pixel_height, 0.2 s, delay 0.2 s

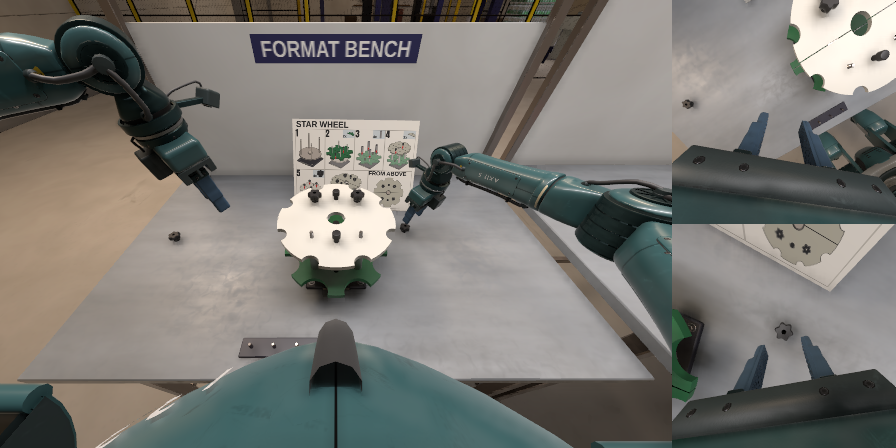R 235 463 501, -12 98 14, 79 1 61, 47. L -216 247 314, 12 98 12, 72 0 -70, 43. Base. Head 0 45. Camera 544, 0 71 71, 100 0 0

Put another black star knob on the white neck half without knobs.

R409217061501499500500 L140207310498468502500 B500500500 E500499
